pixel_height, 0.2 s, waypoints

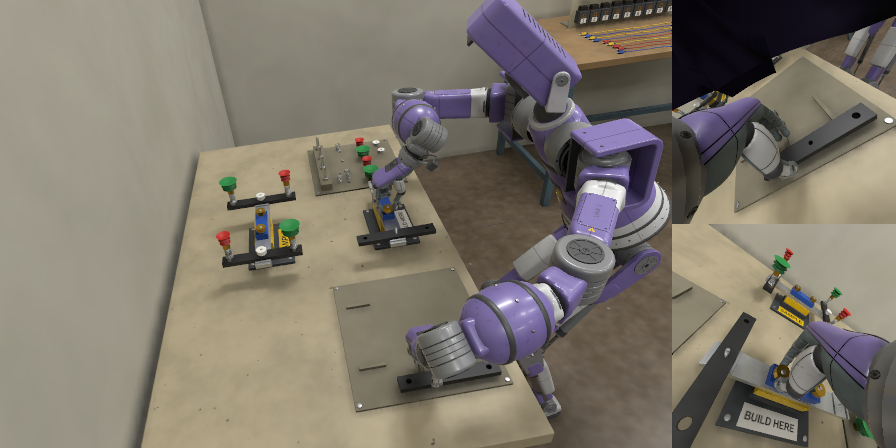R 70 731 1026, 0 100 0, -100 0 0, 9, tips 13 30 124, 16 63 125, 7 45 63, -11 43 56. L 110 781 554, 0 100 0, 14 0 -99, 42, tips 15 -18 124, 24 -75 125, 7 -76 125, -10 -40 66. Base. Camera 825, -6 60 80, 100 9 0

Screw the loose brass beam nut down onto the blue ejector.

R387206093500508500491t513539481i507466483m500500500r500500500 L430368043500500500499t500500500i501499500m500499500r500500499 B500500500
